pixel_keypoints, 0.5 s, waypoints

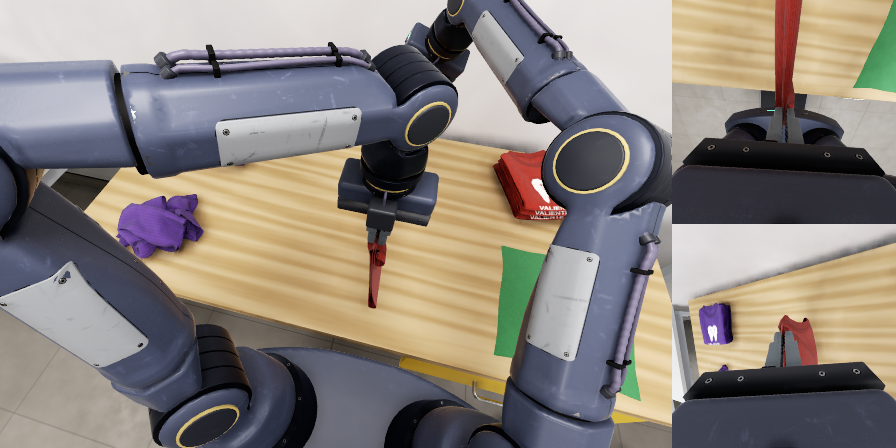R 157 -295 683, -22 11 97, 91 39 16, 3. L 61 15 473, 0 56 83, 97 21 -14, 4. Base. Head 14 56. Camera 1551, 0 -56 -83

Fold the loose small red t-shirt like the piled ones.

R581256555553303547560308545 L524450583528527565510522566 B500500500
